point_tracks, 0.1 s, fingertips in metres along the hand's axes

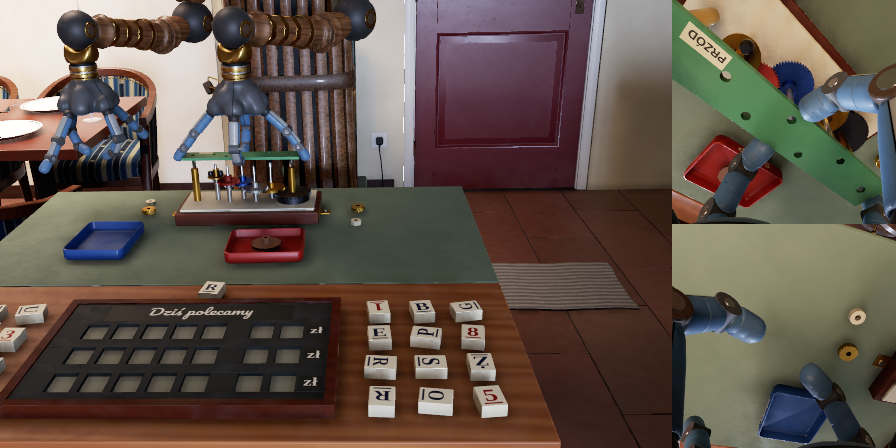R -546 -155 1651, 3 93 38, 84 18 -51, 47, tips 0 -33 163, 146 0 157, 0 34 163, -140 0 163. L -204 -138 1569, 2 92 40, 5 -40 92, 35, tips 0 30 163, 139 0 164, 0 -25 162, -137 0 164. Base. Camera 1337, -3 -93 -37
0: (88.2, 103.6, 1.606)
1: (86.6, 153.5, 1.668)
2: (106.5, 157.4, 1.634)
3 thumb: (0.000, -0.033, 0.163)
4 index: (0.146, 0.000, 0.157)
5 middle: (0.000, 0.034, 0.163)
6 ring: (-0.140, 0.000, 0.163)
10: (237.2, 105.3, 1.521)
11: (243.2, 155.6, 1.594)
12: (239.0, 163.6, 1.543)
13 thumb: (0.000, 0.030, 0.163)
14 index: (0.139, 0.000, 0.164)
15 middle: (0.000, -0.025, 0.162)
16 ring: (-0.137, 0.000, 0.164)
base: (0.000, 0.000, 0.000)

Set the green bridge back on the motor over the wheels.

0: (88.2, 103.6, 1.606)
1: (86.6, 153.5, 1.668)
2: (106.6, 157.3, 1.634)
3 thumb: (0.000, -0.034, 0.163)
4 index: (0.146, 0.000, 0.158)
6 ring: (-0.146, 0.000, 0.157)
10: (237.8, 107.9, 1.524)
11: (243.2, 159.0, 1.590)
12: (240.1, 164.9, 1.553)
13 thumb: (0.000, 0.015, 0.153)
14 index: (0.131, 0.000, 0.170)
15 middle: (0.000, -0.001, 0.144)
16 ring: (-0.130, 0.000, 0.169)
